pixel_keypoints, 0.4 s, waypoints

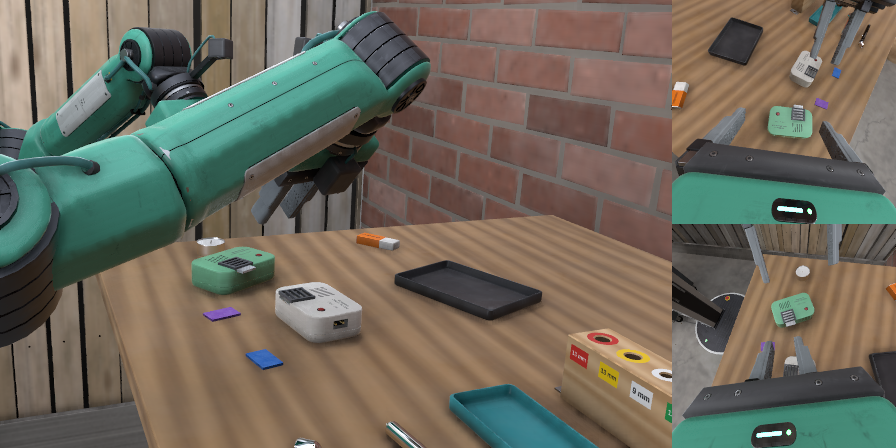R -62 -18 814, -48 60 64, 71 -16 68, 30. L -129 -47 942, 51 82 -25, -64 17 -75, 110. Camera 1171, 4 -96 -26

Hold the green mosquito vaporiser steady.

R503393558436513542466501544 L356363484358497487436471489
